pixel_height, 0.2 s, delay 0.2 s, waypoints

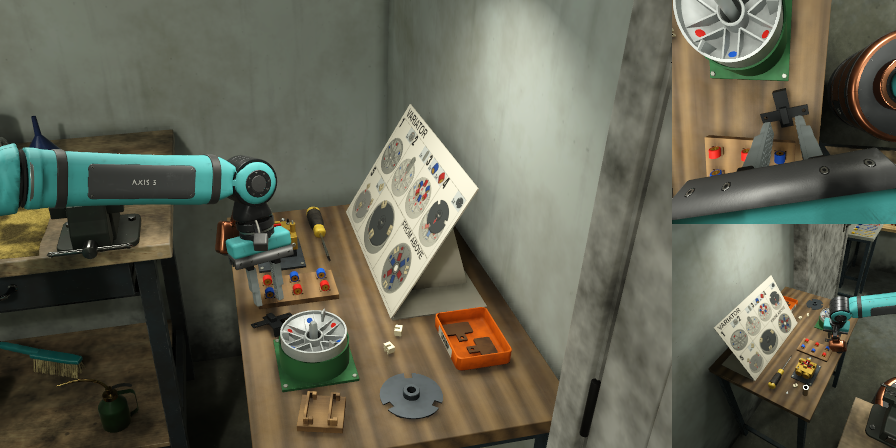R -141 770 1043, 12 97 -23, -90 0 -44, 32. Camera 826, -1 51 86, 100 2 0

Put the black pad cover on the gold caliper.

R267303041500500500496
